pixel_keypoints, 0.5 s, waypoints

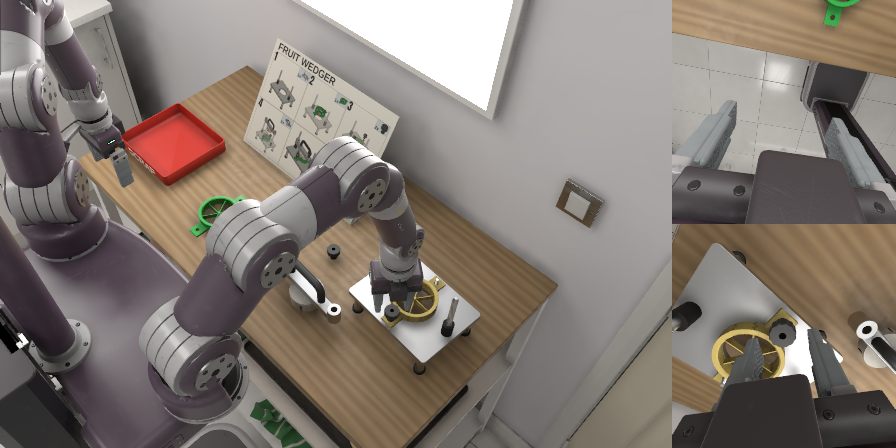R 113 158 1269, 0 62 78, -100 6 -5, 48. L -475 -122 1346, -1 62 78, 70 56 -44, 94. Base. Camera 2129, 0 -63 -78

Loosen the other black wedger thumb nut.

R558579519571626517538630517 L261351500 B500500500
